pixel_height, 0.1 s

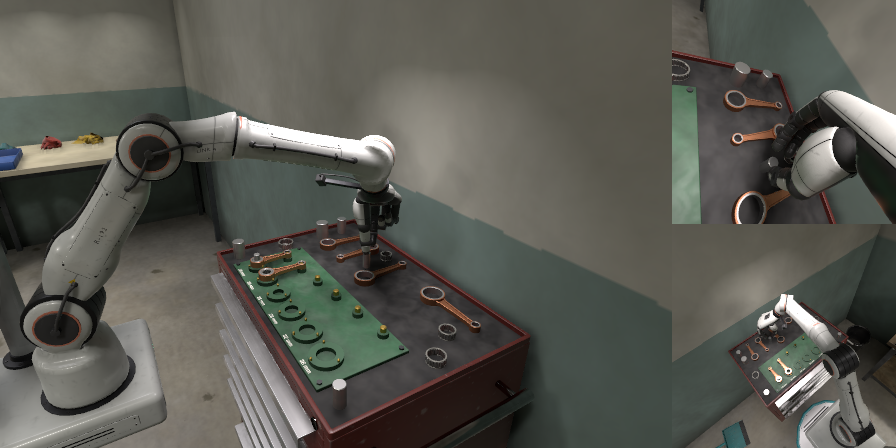R 74 489 960, -1 100 0, 19 0 98, 24, tips 21 44 177, 34 88 178, 9 89 178, -14 57 94, -30 55 85. Base. Camera 562, -1 41 91, 100 1 0

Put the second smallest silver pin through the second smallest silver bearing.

R366243069500500500501t500500500i500500500m500500500r500500500l500500500 B500500500
